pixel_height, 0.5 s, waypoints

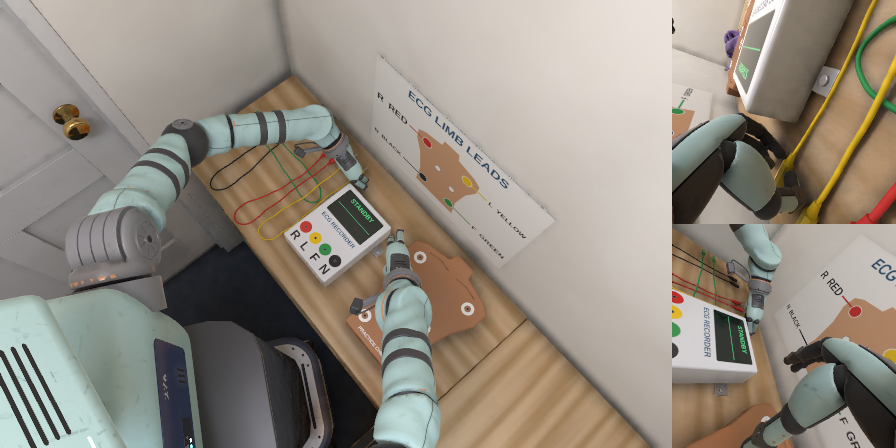R 82 904 248, 2 99 17, 10 -17 98, 81, tips 13 -10 103, 18 89 104, 3 90 105. L 20 1058 508, 28 94 19, -57 0 82, 9, tips 14 -24 90, 15 -55 91, 5 -37 62. Base. Camera 1056, -3 94 34, 100 3 0

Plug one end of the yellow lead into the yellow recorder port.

R391260152 L357176000500500500492t501495500i501508501m500500500 B500500500
